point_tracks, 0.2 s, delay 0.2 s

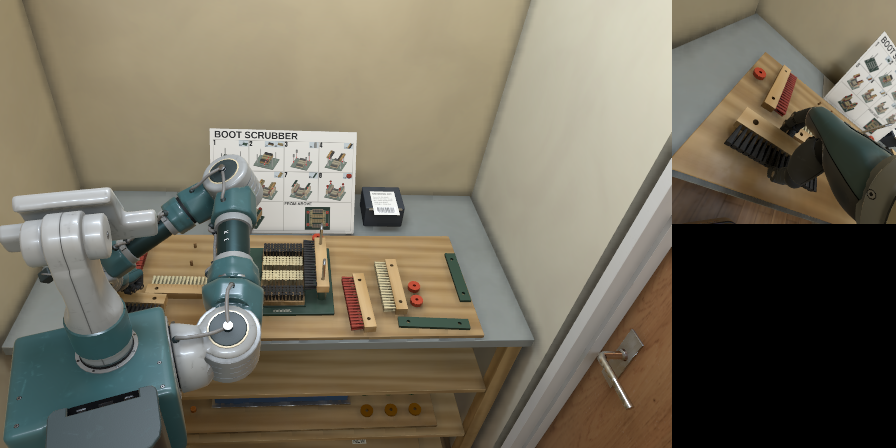R -500 181 1175, -7 77 64, 0 -64 77, 55, tips 15 11 124, 23 81 125, 6 81 125, -10 40 59, -21 40 53. Base. Camera 996, 7 -76 -64
0: (110.1, 263.6, 1.099)
1: (115.9, 312.7, 1.147)
2: (126.3, 288.3, 1.204)
3: (0.015, 0.011, 0.124)
4: (0.023, 0.081, 0.125)
5: (0.006, 0.081, 0.125)
6: (-0.010, 0.040, 0.059)
7: (-0.021, 0.040, 0.053)
base: (0.000, 0.000, 0.000)

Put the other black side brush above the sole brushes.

0: (109.7, 263.3, 1.097)
1: (116.6, 310.0, 1.151)
2: (124.9, 290.4, 1.197)
3: (0.017, 0.034, 0.121)
4: (0.023, 0.070, 0.125)
5: (0.006, 0.070, 0.123)
6: (-0.011, 0.043, 0.057)
7: (-0.021, 0.041, 0.052)
